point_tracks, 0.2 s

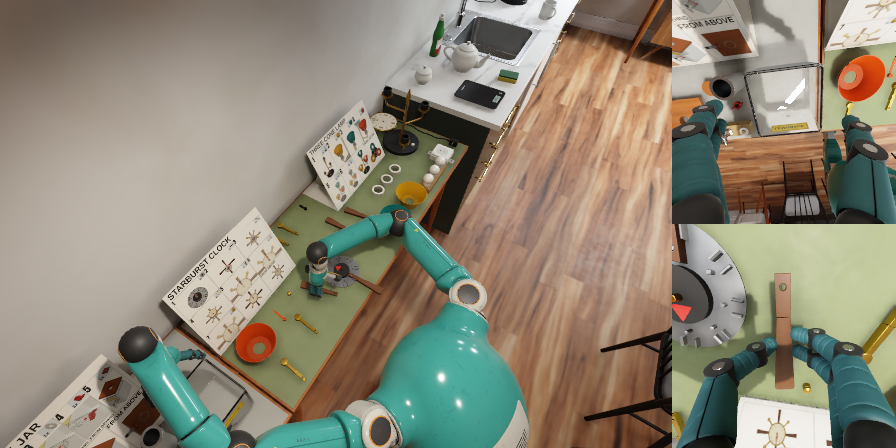R -60 234 1401, -1 61 79, -27 76 -59, 13, tips 0 -16 145, 12 15 146, -12 15 147. L -402 387 970, 0 60 80, 68 -59 44, 126, tips 0 75 145, 12 -74 147, -12 -74 147. Base. Camera 1298, 0 -60 -80
0: (317.5, 270.4, 1.305)
1: (319.8, 283.2, 1.410)
2: (317.1, 291.1, 1.391)
3: (0.000, -0.016, 0.145)
4: (0.012, 0.015, 0.146)
5: (-0.012, 0.015, 0.147)
10: (158.2, 361.1, 0.875)
11: (199.8, 354.8, 1.002)
12: (149.8, 399.0, 0.938)
13: (0.000, 0.075, 0.145)
14: (0.012, -0.074, 0.147)
15: (-0.012, -0.074, 0.147)
base: (0.000, 0.000, 0.000)

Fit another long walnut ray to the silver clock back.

0: (319.2, 268.6, 1.297)
1: (320.2, 283.2, 1.398)
2: (320.2, 288.1, 1.386)
3: (0.000, -0.005, 0.141)
4: (0.012, 0.008, 0.144)
5: (-0.012, 0.007, 0.143)
10: (158.4, 361.1, 0.875)
11: (200.0, 354.9, 1.003)
12: (150.0, 399.0, 0.938)
